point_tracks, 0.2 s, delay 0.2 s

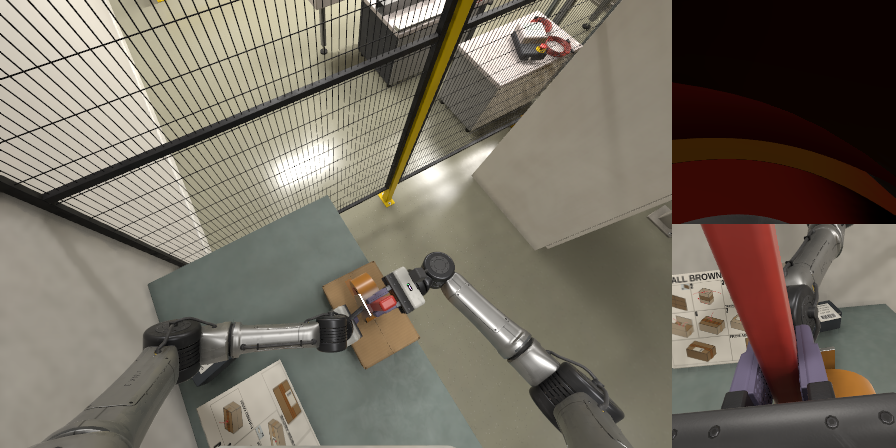R 91 190 645, -88 45 -17, -48 -85 23, 22. L 45 285 813, 32 18 93, 48 82 -32, 0. Base. Head 0 69. Camera 1844, 0 -36 -93
0: (417.0, 280.1, 0.666)
1: (378.8, 313.3, 0.640)
2: (369.6, 296.8, 0.650)
10: (337.5, 327.9, 0.701)
11: (352.2, 323.9, 0.809)
12: (348.8, 317.5, 0.816)
base: (0.000, 0.000, 0.000)
head: (-0.001, 1.199)

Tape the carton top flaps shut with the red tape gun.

0: (432.2, 303.9, 0.649)
1: (391.1, 334.4, 0.627)
2: (386.7, 326.3, 0.629)
10: (337.6, 328.3, 0.704)
11: (352.1, 324.3, 0.812)
12: (348.7, 318.0, 0.819)
